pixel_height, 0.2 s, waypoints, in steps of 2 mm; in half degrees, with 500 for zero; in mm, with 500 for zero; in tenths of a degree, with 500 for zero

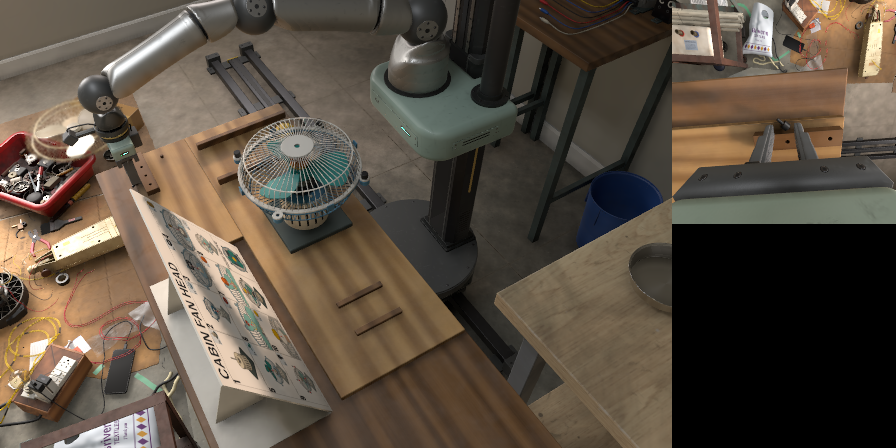R -509 929 974, 0 100 0, -50 0 87, 28. Base. Camera 1797, -3 76 65, 100 4 0

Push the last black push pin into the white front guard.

R132175431500500500500 B500500500
